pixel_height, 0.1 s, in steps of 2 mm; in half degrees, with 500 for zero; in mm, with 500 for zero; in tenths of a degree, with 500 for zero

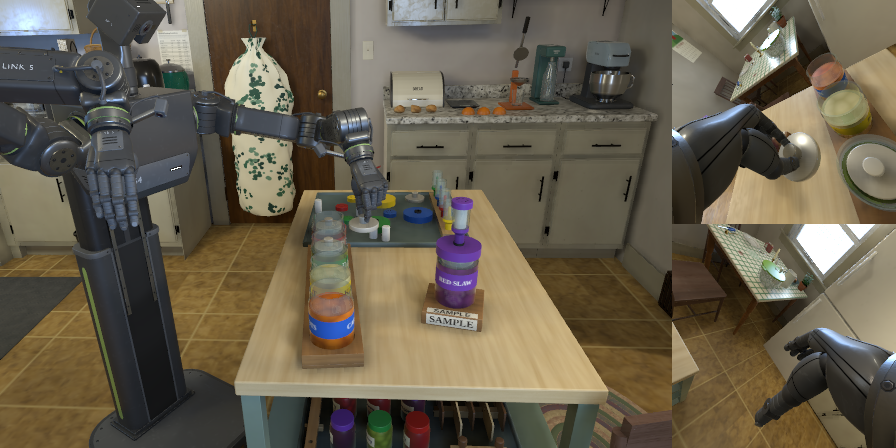R -313 262 687, 0 100 0, 32 0 -95, 81, tips 13 -10 103, 18 89 104, 3 90 105, -11 90 102, -24 88 86. L 52 402 981, 1 100 1, -37 0 93, 9, tips 13 -23 104, 13 -51 105, 5 -38 53, -8 -35 48, -18 -34 43. Base. Camera 1447, -1 39 92, 100 2 0

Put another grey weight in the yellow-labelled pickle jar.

R131208592 L341221528499500500491t501482494i503517493m500500500r500500500l500500500 B500500500
